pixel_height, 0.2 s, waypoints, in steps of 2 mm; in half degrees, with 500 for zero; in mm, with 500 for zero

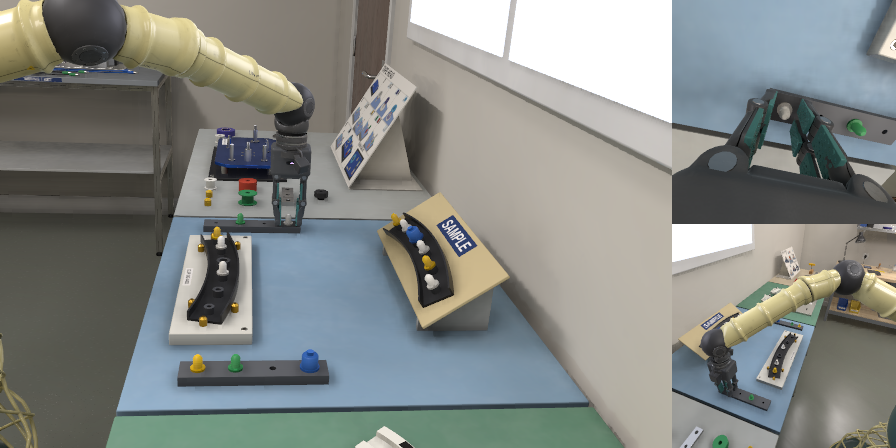R -70 496 1389, 0 100 0, -100 0 -7, 30. Camera 1391, 2 35 94, 100 -6 0

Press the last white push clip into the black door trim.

R288213448500500500477
